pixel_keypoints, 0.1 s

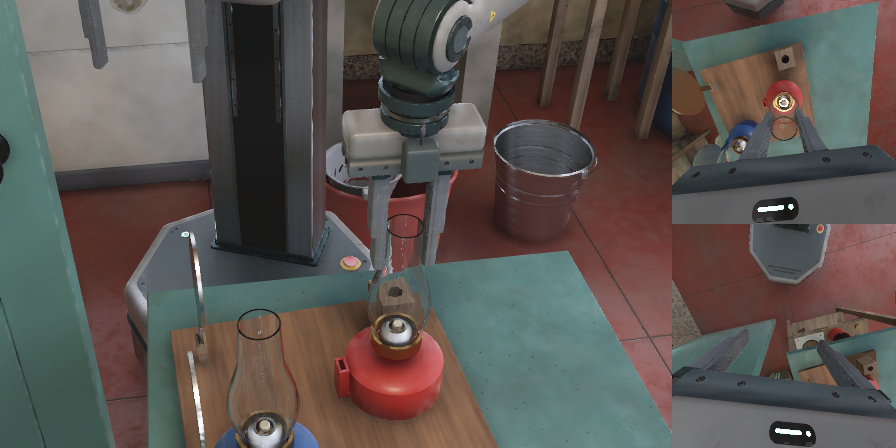R -247 -211 1166, -2 78 63, 97 16 -18, 128. L 70 30 930, -2 78 63, 99 -8 12, 42. Camera 1604, 2 -78 -63

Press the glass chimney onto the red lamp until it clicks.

R302137500262249500366271500 L573398499603534501527543498
